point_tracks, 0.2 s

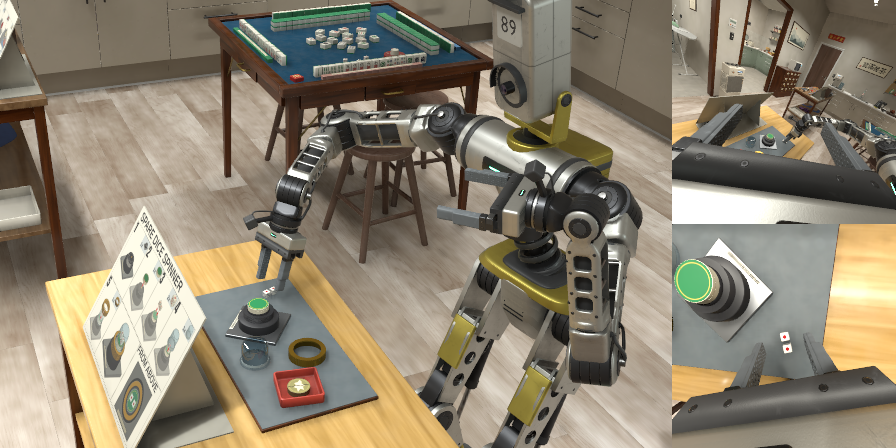R -144 122 2016, -24 93 29, -68 -37 63, 54. L 201 -50 1496, -88 -20 44, 47 -54 70, 110. Base. Camera 1155, 3 -87 -49
0: (282.1, 228.0, 1.982)
1: (280.4, 285.3, 1.993)
2: (259.3, 271.5, 2.040)
10: (529.1, 206.3, 1.443)
11: (472.4, 172.7, 1.541)
12: (442.5, 213.6, 1.450)
base: (0.000, 0.000, 0.000)

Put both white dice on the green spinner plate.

0: (282.2, 229.2, 1.983)
1: (280.4, 286.5, 1.994)
2: (259.3, 272.6, 2.041)
10: (529.1, 206.3, 1.443)
11: (472.4, 172.7, 1.541)
12: (442.6, 213.6, 1.450)
